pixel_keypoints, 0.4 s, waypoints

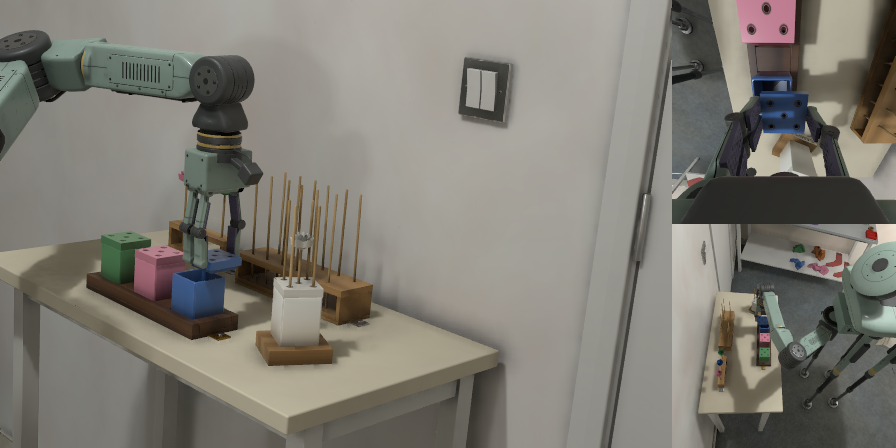R -176 37 1514, -7 97 24, 71 -12 69, 55. Base. Camera 520, 8 -97 -23

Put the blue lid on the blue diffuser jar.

R366422501344547503381539499 B500500500
